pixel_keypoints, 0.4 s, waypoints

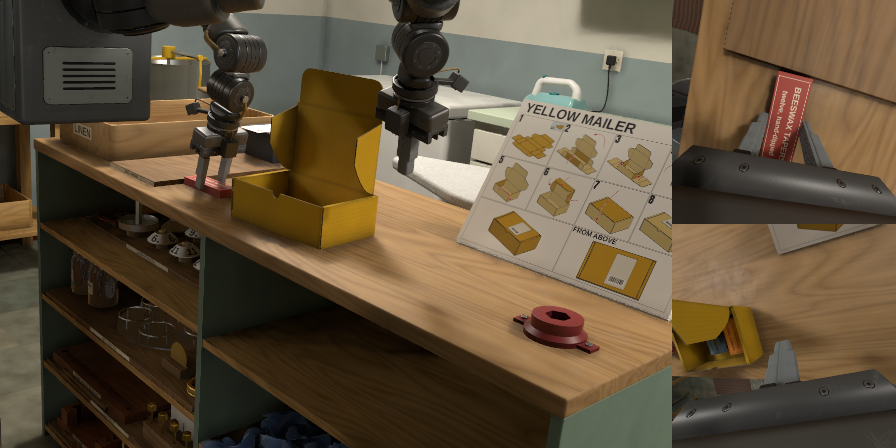R 113 -94 1327, -5 81 59, 69 45 -56, 0. L -266 -91 1740, -26 86 45, 71 -14 69, 44. Base. Camera 454, 8 -95 -29

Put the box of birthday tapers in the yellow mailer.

R576313500 L388317489388392488365396490 B500500500
